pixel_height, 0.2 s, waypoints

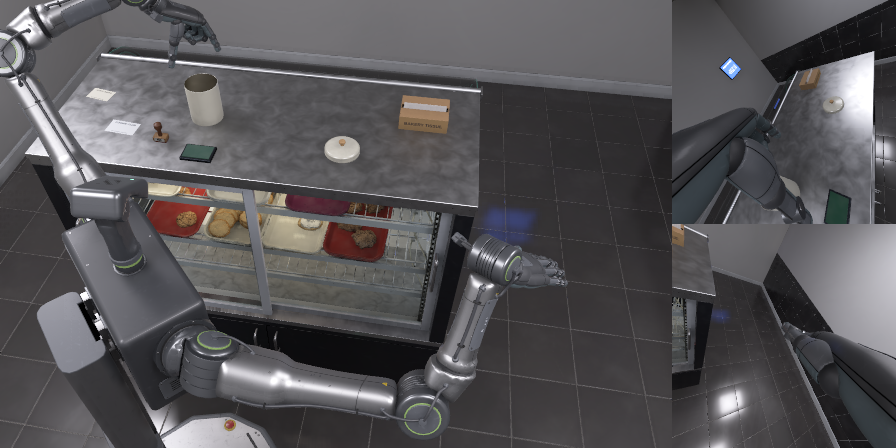R 361 1042 743, 0 100 0, 82 0 58, 34, tips 66 124 88, 32 169 118, 5 183 121, -21 173 115, -47 147 101. L -385 869 1410, 0 100 0, -82 0 -58, 83, tips 18 13 147, 18 -124 148, 7 -52 88, -11 -48 79, -25 -46 72. Camera 1218, 0 74 67, 100 1 0

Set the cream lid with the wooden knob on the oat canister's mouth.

R505293176500500500501t500500500i500503496m500500500r500500500l500500500 L193056339498505494491t500494501i500511502m500501500r499500501l501501501
